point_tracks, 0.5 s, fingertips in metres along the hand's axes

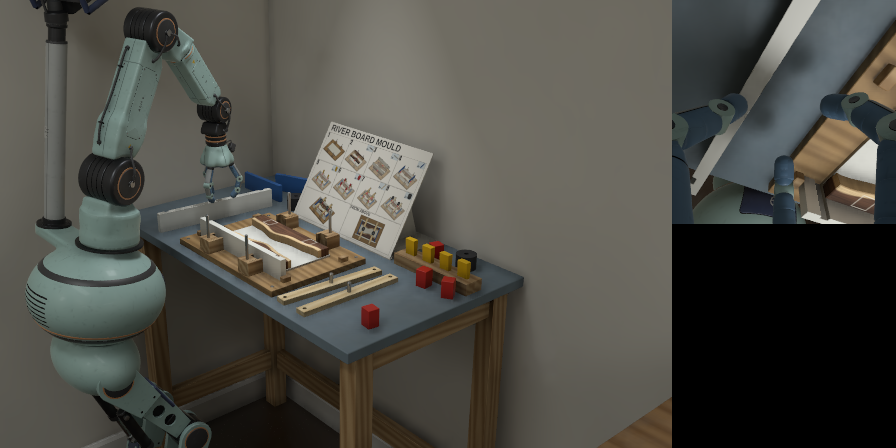R -339 -87 2473, 0 93 37, 63 29 -73, 64, tips 0 -40 147, 35 20 146, -34 20 146. Base. Camera 931, 0 -93 -37
0: (215.7, 152.9, 2.429)
1: (210.3, 189.0, 2.503)
2: (225.6, 196.6, 2.442)
3 thumb: (0.000, -0.040, 0.147)
4 index: (0.035, 0.020, 0.146)
5 middle: (-0.034, 0.020, 0.146)
base: (0.000, 0.000, 0.000)

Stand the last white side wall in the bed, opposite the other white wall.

0: (213.7, 153.4, 2.458)
1: (209.2, 188.7, 2.535)
2: (222.7, 196.7, 2.472)
4 index: (0.034, 0.020, 0.147)
